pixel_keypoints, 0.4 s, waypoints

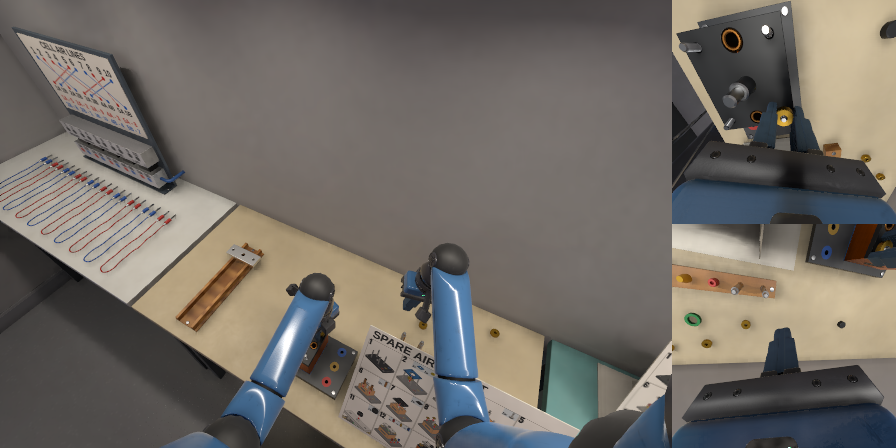R 187 209 818, -20 59 78, -97 -25 -5, 0. L -42 295 861, 0 67 74, 75 -49 44, 22. Base. Camera 1765, 0 -67 -74

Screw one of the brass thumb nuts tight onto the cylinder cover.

R590587500575619500566615500 L482628500492650502476668498 B500500500
